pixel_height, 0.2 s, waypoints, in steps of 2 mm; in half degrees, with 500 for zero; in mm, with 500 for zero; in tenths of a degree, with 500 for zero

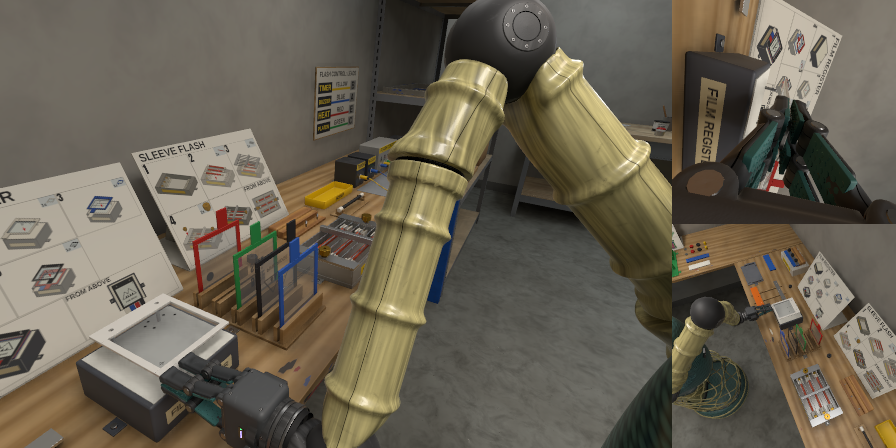R -175 398 380, -89 0 46, 0 -100 0, 3. Base. Camera 1364, 2 41 91, 100 -6 0

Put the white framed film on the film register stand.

R184377480500500500497 B500500500
